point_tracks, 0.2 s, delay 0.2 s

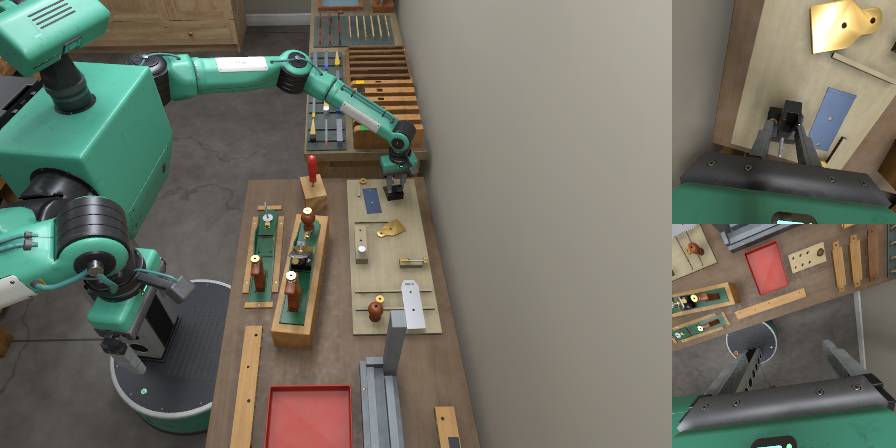R -268 151 657, 1 65 76, -12 75 -65, 110. L 199 -127 1501, 1 66 75, -98 14 -12, 33. Base. Camera 1116, -1 -65 -76
0: (121.6, 280.5, 0.566)
1: (167.9, 288.6, 0.699)
2: (133.4, 368.9, 0.615)
10: (398.2, 157.3, 1.410)
11: (386.9, 185.9, 1.498)
12: (402.1, 183.8, 1.504)
base: (0.000, 0.000, 0.000)

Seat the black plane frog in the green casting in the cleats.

0: (121.6, 280.5, 0.566)
1: (167.9, 288.5, 0.699)
2: (133.4, 368.9, 0.615)
10: (398.2, 157.4, 1.410)
11: (391.7, 185.4, 1.499)
12: (397.5, 184.6, 1.502)
